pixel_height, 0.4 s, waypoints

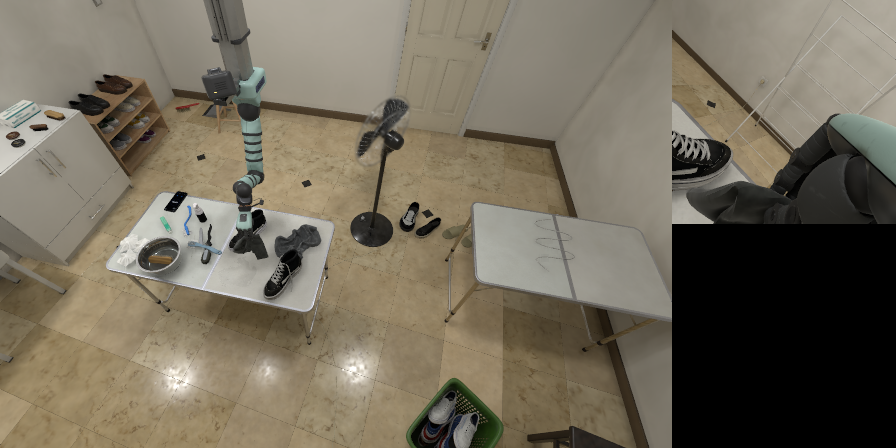R -418 1322 904, 1 98 -21, 4 -21 -98, 4, tips 15 37 125, 21 55 126, 5 55 125, -12 43 56, -28 40 51. Base. Camera 1563, 1 80 60, 100 -1 0

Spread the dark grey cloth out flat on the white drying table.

R249234260500500500496t504536481i498480491m500485491r500499501l500500500 B500500500
